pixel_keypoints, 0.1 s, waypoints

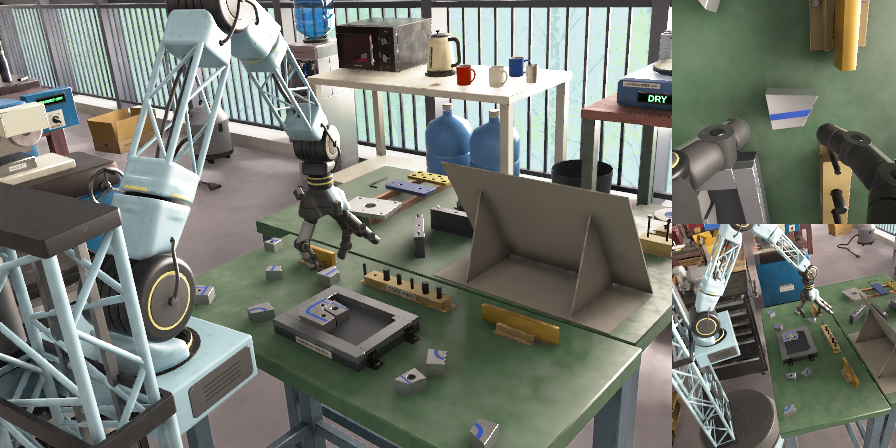R -20 76 1645, 8 92 37, 79 -29 54, 60, tips 0 -43 176, 30 125 157, 0 40 178, -30 123 158. Camera 767, -9 -92 -38

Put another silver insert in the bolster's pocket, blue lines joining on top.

R486480505477557507504542504t500500500i500500500m500500500r500502499
